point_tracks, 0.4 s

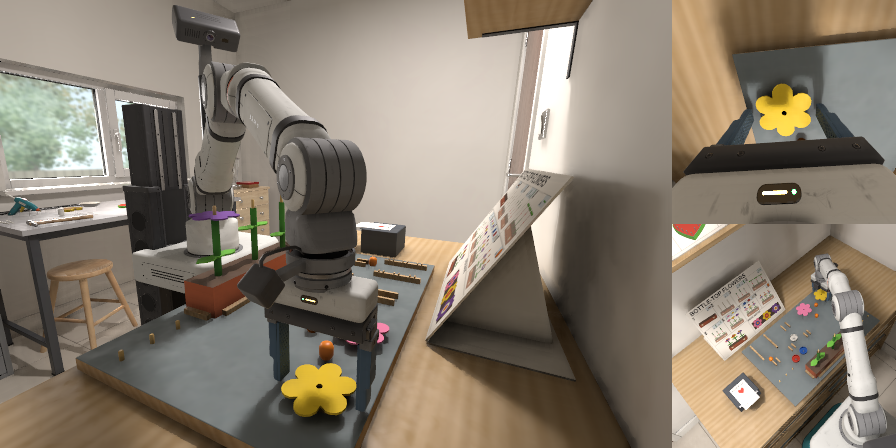R -18 173 341, -2 98 21, -91 -10 41, 91. Camera 281, 2 -98 -21
0: (319.7, 277.3, 0.316)
1: (366.5, 395.4, 0.319)
2: (277.5, 364.6, 0.363)

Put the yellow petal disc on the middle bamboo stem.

0: (319.1, 280.8, 0.317)
1: (356.4, 395.4, 0.323)
2: (284.6, 370.2, 0.360)
